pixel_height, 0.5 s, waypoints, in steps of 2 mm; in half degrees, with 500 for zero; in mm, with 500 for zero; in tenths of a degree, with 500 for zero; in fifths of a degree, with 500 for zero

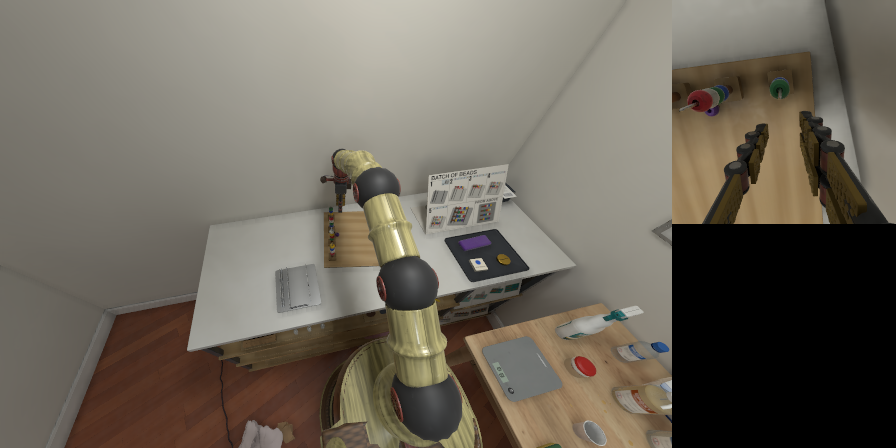R 24 817 781, 0 100 1, 5 -1 100, 36. Base. Head -11 51. Camera 1746, 0 78 63, 100 0 0

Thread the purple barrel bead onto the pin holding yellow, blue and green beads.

R340213462499542500500 B500500500
